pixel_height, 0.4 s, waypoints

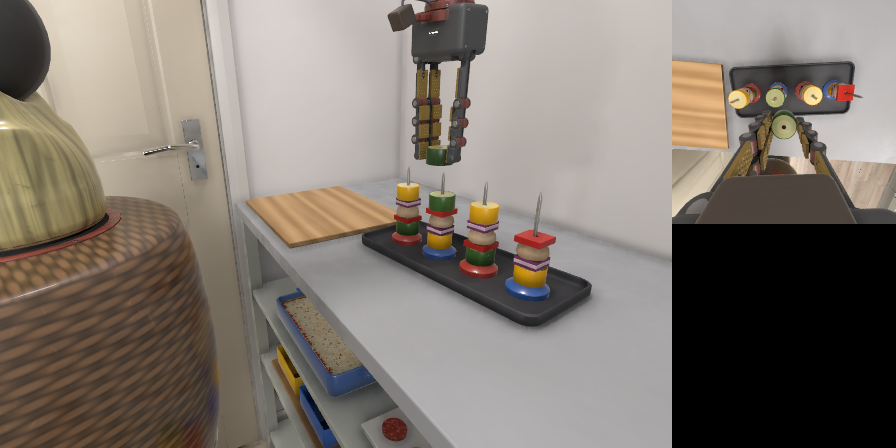R 152 85 570, 0 100 1, 54 1 -84, 38. Camera 279, -1 33 94, 100 3 0

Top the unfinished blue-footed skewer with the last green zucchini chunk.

R546163183499500499496
